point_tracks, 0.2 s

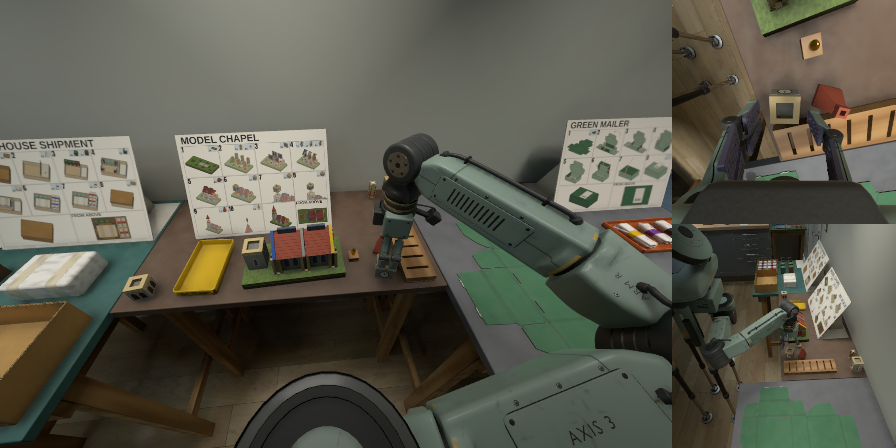R 125 71 544, 0 73 68, 17 -67 72, 61. Base. Head -5 43. Camera 1346, 0 -73 -68
0: (395.5, 214.7, 0.463)
1: (386.3, 265.6, 0.515)
2: (386.3, 240.2, 0.573)
base: (0.000, 0.000, 0.000)
head: (-0.089, 0.746)

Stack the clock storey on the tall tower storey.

0: (395.4, 216.9, 0.468)
1: (386.3, 267.1, 0.520)
2: (386.3, 241.8, 0.578)
